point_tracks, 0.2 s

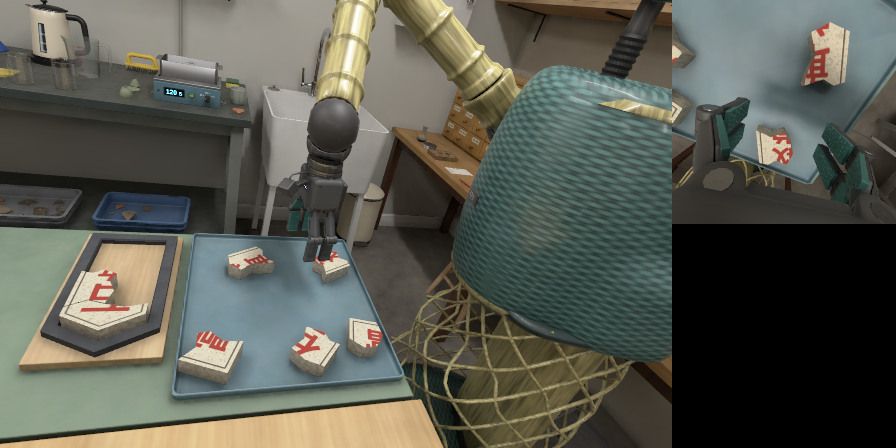R -56 32 728, -22 85 48, -39 -53 75, 91. Camera 1306, 21 -85 -49
0: (318.9, 184.5, 0.670)
1: (316.7, 256.7, 0.686)
2: (297.6, 224.3, 0.770)

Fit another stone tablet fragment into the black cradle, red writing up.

0: (338.9, 185.5, 0.692)
1: (342.5, 254.4, 0.716)
2: (311.4, 224.5, 0.787)
